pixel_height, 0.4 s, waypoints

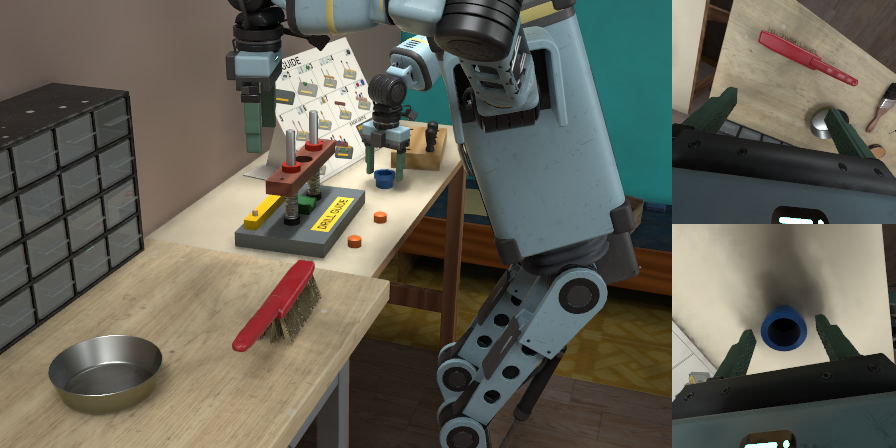R 122 749 2039, -1 100 0, 81 1 -59, 75. L -107 382 1212, 0 100 0, -10 0 -100, 110. Base. Camera 786, 0 40 92, 100 0 0

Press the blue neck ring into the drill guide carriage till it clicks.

R384171037500500500456 L261130404 B500500500
